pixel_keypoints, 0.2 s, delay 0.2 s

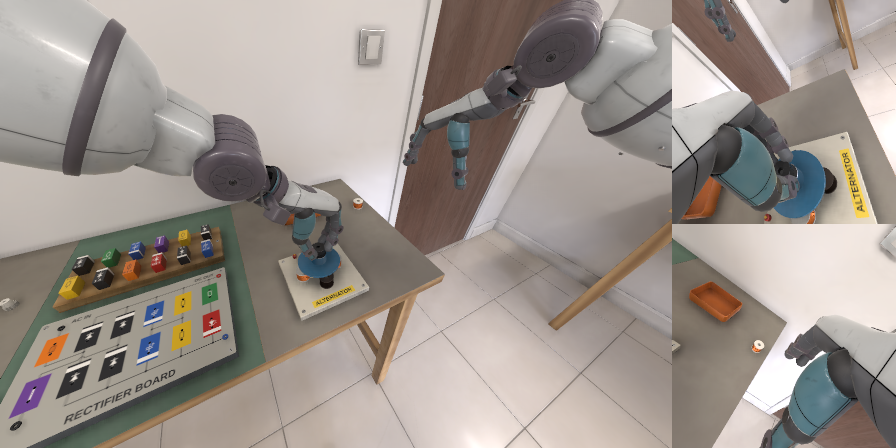R 222 -126 512, 0 78 63, -51 -54 67, 119, tips 21 -14 152, 30 130 154, 6 130 154. L -36 48 476, 1 78 62, -72 44 -54, 20, tips 23 -38 153, 29 -76 154, 5 -79 153. Base. Head -20 39. Camera 432, 0 -78 -63

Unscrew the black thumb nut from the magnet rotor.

R611331499621435500573401500t500500500i500500500m500500500 L478459501478535508484526496t498490498i499505499m501505498 B500500500
